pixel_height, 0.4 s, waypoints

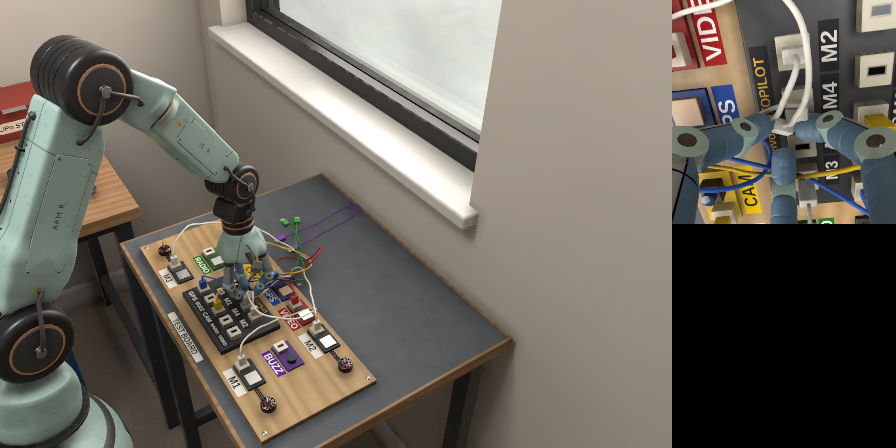R -177 879 928, 3 100 -7, -100 4 7, 19, tips 0 -18 147, 15 8 146, -15 9 146. Base. Camera 934, 0 61 79, 100 0 0

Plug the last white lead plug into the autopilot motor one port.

R248288056503527501499t500500500i501500500m500500500 B500500500
